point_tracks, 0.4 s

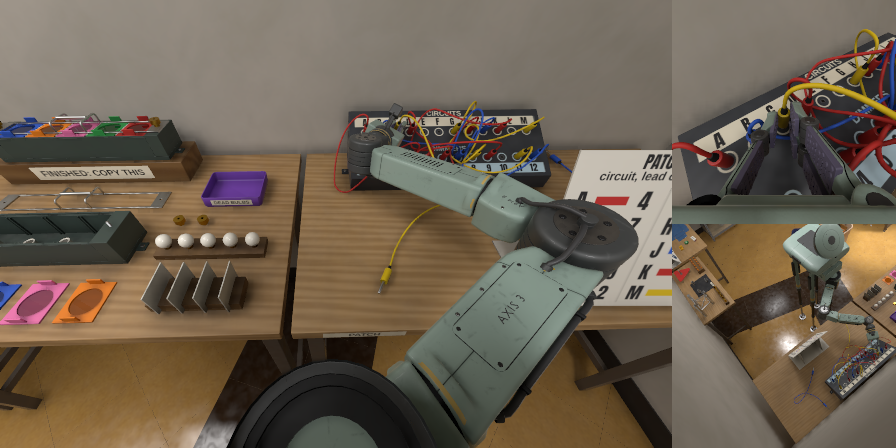R 168 -269 722, 45 -50 74, 83 54 -14, 15. Base. Head -2 47. Camera 1312, 0 -68 -73
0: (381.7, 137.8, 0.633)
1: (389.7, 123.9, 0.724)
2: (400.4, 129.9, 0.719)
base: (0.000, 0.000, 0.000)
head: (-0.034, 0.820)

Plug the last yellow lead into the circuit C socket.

0: (381.3, 137.8, 0.633)
1: (387.0, 123.0, 0.726)
2: (402.3, 131.5, 0.719)
